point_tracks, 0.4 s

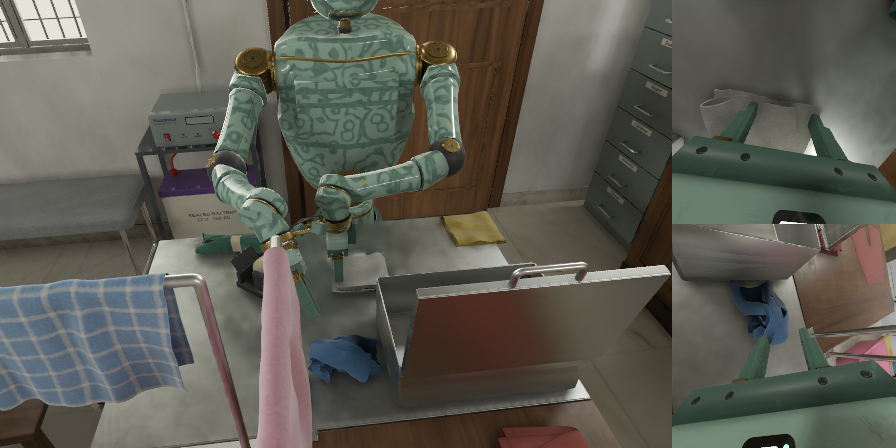R -45 163 869, 45 89 -3, 0 -4 -100, 43. L 6 104 1131, 4 82 57, -3 -57 82, 72. Base. Camera 769, -3 -81 -59
0: (283.1, 252.4, 0.873)
1: (312.0, 307.1, 0.900)
2: (310.3, 312.0, 0.838)
10: (335.4, 225.3, 1.063)
11: (336.8, 253.5, 1.169)
12: (338.1, 277.7, 1.094)
base: (0.000, 0.000, 0.000)

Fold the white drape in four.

0: (283.2, 252.5, 0.873)
1: (312.0, 307.2, 0.900)
2: (310.4, 312.1, 0.838)
10: (335.2, 218.9, 1.051)
11: (336.4, 248.2, 1.157)
12: (337.5, 272.1, 1.081)
